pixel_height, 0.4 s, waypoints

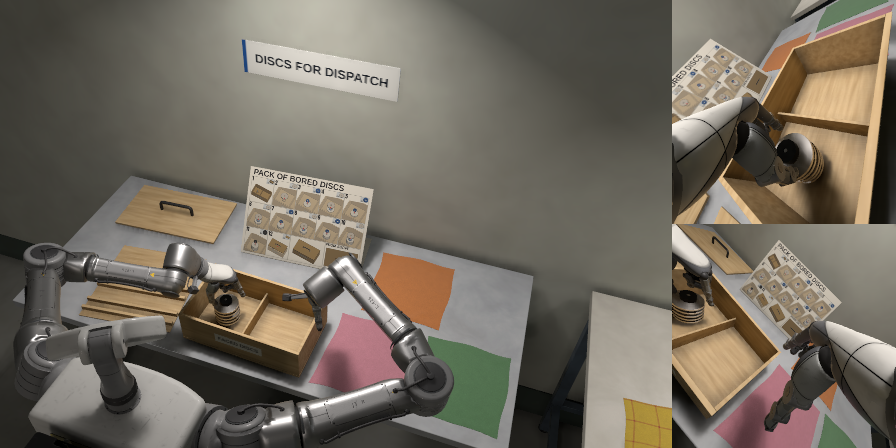R -22 1307 1075, 0 100 0, 3 0 100, 104, tips 9 -10 133, 25 112 135, 6 113 135, -11 113 131. L -300 1434 1209, -2 100 0, -89 -2 -46, 41, tips 13 -18 134, 17 -105 136, 7 -47 80, -11 -44 72. Base. Camera 1539, 1 68 73, 100 -2 0

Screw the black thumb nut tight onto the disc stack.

R317307233 L225298105500500500493t500495499i500503501m500500496r500500497 B500500500
